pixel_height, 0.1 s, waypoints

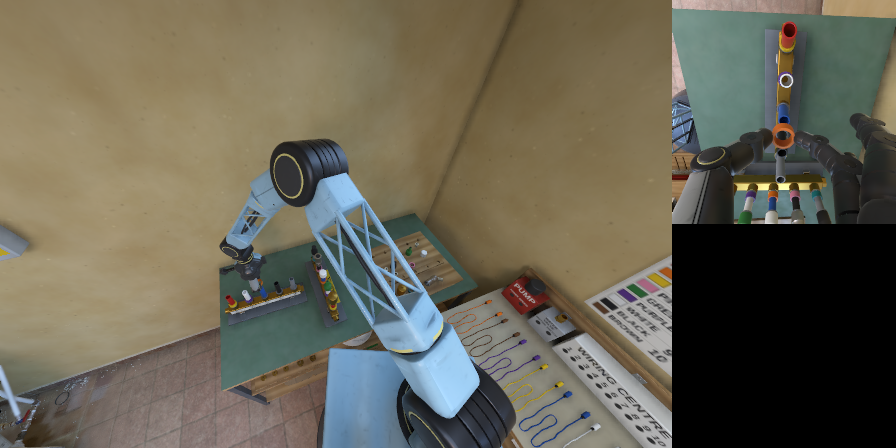R -337 872 478, -1 100 3, -32 -3 95, 26, tips 0 -27 176, 30 94 176, 0 23 178, -30 95 176. Base. Head 3 47. Camera 1103, 0 73 68, 100 0 0

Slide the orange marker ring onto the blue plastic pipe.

R257282214501500501485t500507498i500500500m500489497r500500500 B500500501 E498500
